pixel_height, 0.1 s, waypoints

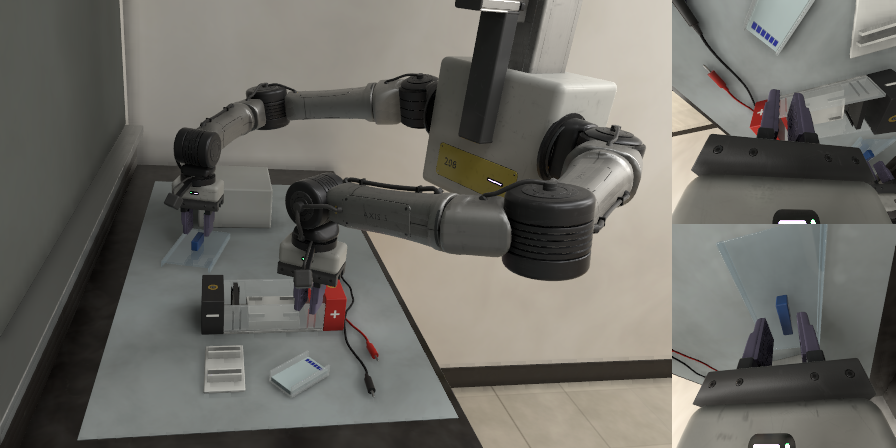R -241 513 1100, 0 100 0, -100 0 7, 32. L 3 481 789, 0 100 0, -96 0 29, 14. Base. Camera 573, 4 40 92, 100 -10 0

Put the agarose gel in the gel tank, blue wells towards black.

R197226060499500500500 L305325080499534500540 B500500500
